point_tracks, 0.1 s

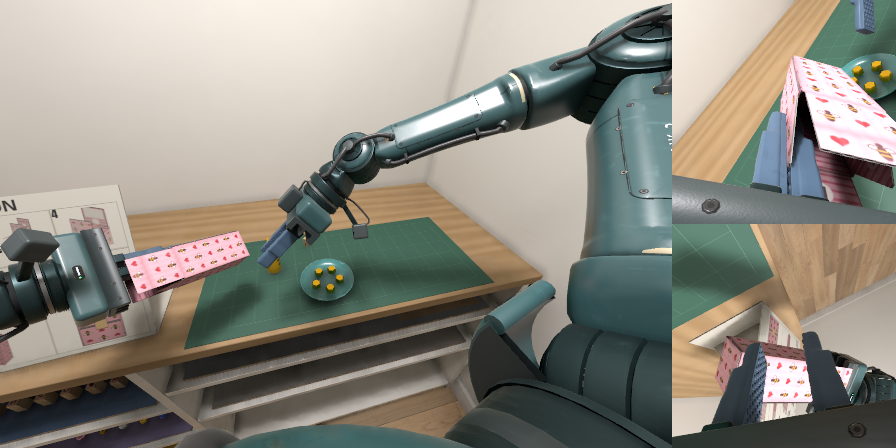R -112 49 372, -69 70 15, 17 36 -92, 29. L -262 48 366, 58 -20 79, 49 86 -14, 0. Base. Camera 1250, 0 -81 -59
0: (316.9, 200.3, 0.354)
1: (269.1, 245.6, 0.394)
2: (265.9, 259.7, 0.349)
10: (61.7, 282.6, 0.271)
11: (177.3, 257.6, 0.365)
12: (172.5, 246.7, 0.367)
base: (0.000, 0.000, 0.000)

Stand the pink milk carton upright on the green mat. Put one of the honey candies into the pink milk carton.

0: (322.0, 199.9, 0.361)
1: (279.9, 246.1, 0.409)
2: (285.7, 264.1, 0.373)
10: (92.7, 269.8, 0.277)
11: (193.0, 258.0, 0.383)
12: (190.1, 246.8, 0.385)
